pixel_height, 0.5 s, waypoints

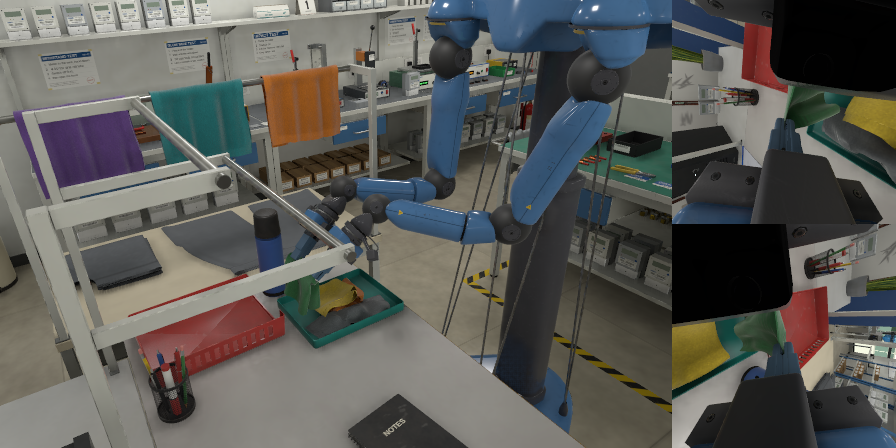R -137 659 1135, -59 65 -48, -54 -76 -36, 3. L -82 659 1047, -71 64 -28, 55 76 34, 2. Base. Camera 834, -2 45 89, 100 5 0

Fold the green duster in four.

R287258163493503509499 L305276162495503509503 B500500500
